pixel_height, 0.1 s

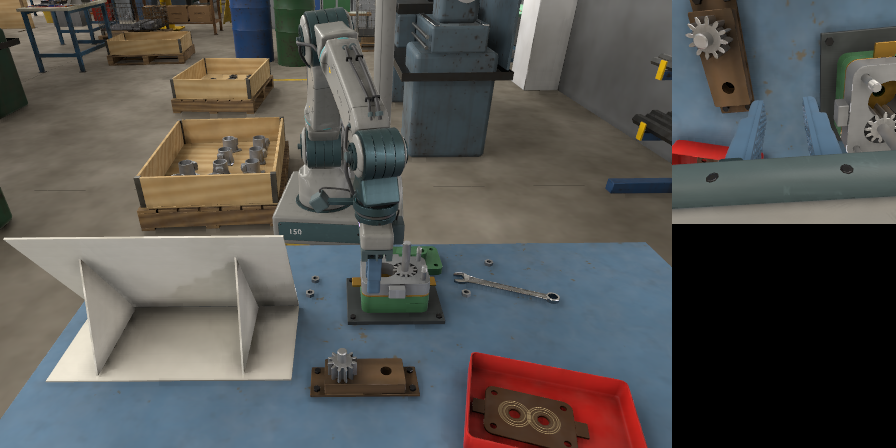R 56 479 632, 0 100 1, 0 -1 100, 32. Base. Camera 635, -1 51 86, 100 1 0

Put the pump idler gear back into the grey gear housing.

R357305135499500500500 B500500500
